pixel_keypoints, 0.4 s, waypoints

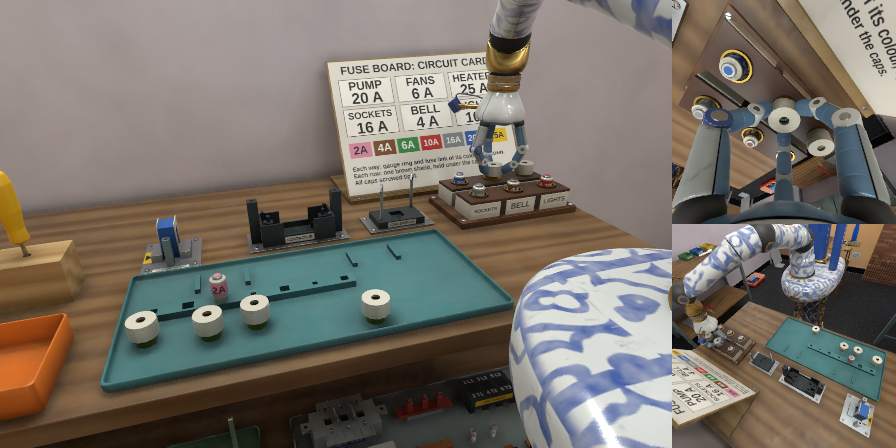R 322 -121 912, 3 91 42, 87 -23 43, 31, tips 0 -23 145, 21 11 146, -20 12 146. Base. Camera 371, -4 -90 -43

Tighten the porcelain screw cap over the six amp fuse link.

R663323499646411518665414479t500517492i475490487m522484487 B500500500
